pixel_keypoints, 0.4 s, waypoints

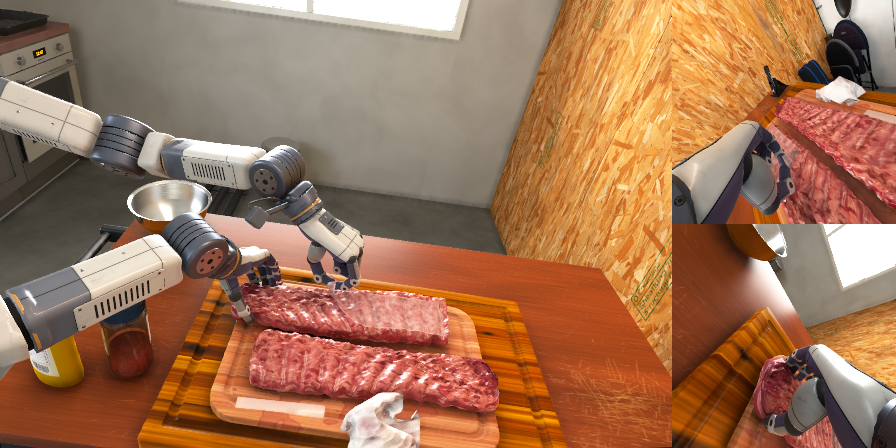R -148 136 816, 27 82 50, 9 -54 84, 70, tips 14 5 124, 21 89 126, 4 91 125, -13 85 121, -27 85 109. L 4 111 772, 3 87 50, -92 -17 35, 0, tips 17 -35 106, 20 -46 107, 6 -45 63, -10 -43 56, -22 -41 51. Camera 1590, 11 -83 -55

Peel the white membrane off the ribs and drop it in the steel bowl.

R392533502412634509422592494t501512500i500493500m500497500r500499500l500501500 L502491490501584488512587488t501496497i502507494m500500500r499500500l501501501
